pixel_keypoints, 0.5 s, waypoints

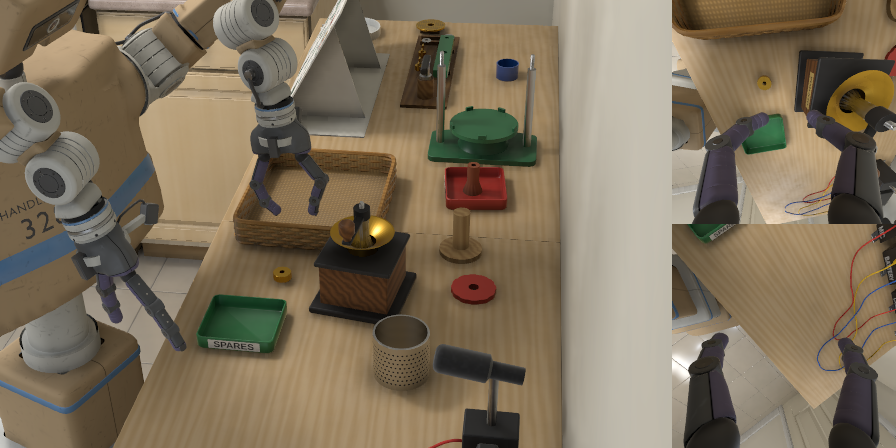R -241 129 1348, 32 82 47, 66 16 -73, 126, tips 0 -74 146, 0 74 147. L -70 -27 1675, 13 87 47, 96 1 -28, 44, tips 0 35 146, 0 -26 145. Base. Camera 1025, -3 -84 -54

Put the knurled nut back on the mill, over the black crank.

R269536500 L439420524463508540425527513t500496500i500494501 B500500500
